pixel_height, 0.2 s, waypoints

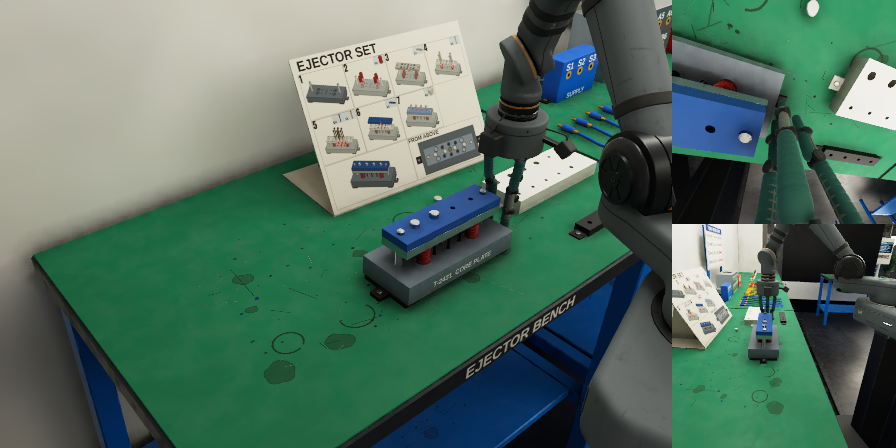R 299 675 1028, 0 100 0, -15 0 99, 25. Base. Camera 722, 0 56 83, 100 0 0

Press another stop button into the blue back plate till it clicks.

R500216042 B500500500
